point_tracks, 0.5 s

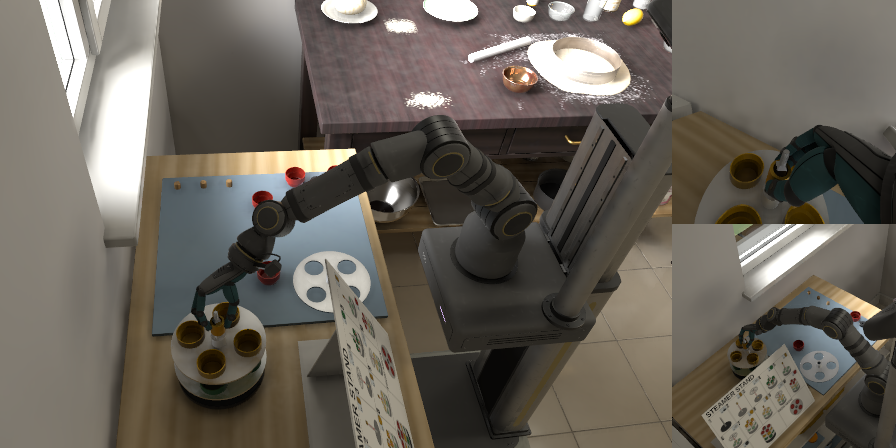R -214 179 1098, -2 96 29, -98 4 -19, 20, tips 12 23 104, 17 55 105, 4 56 105. Base. Camera 1095, 8 -69 -72
0: (213.7, 259.6, 1.064)
1: (227.5, 321.4, 1.102)
2: (205.1, 323.0, 1.094)
3: (0.012, 0.023, 0.104)
4: (0.017, 0.055, 0.105)
5: (0.004, 0.056, 0.105)
base: (0.000, 0.000, 0.000)

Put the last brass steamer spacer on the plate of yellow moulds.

0: (214.2, 264.4, 1.074)
1: (223.8, 325.8, 1.111)
2: (209.8, 326.8, 1.106)
3: (0.013, 0.035, 0.101)
4: (0.018, 0.048, 0.103)
5: (0.003, 0.050, 0.104)
